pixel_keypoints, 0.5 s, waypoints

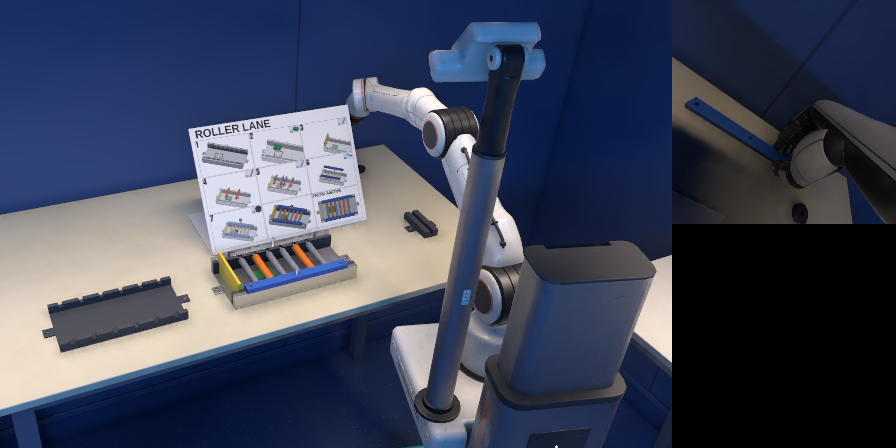R -19 -188 2164, -7 82 56, -47 -53 71, 16, tips 21 47 176, 34 84 178, 9 84 177, -14 58 85, -30 57 77. Base. Camera 1054, 7 -83 -55

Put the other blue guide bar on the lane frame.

R499340499498397501495393496t502521493i498488496m499490496r499501496l499502495 B500500500
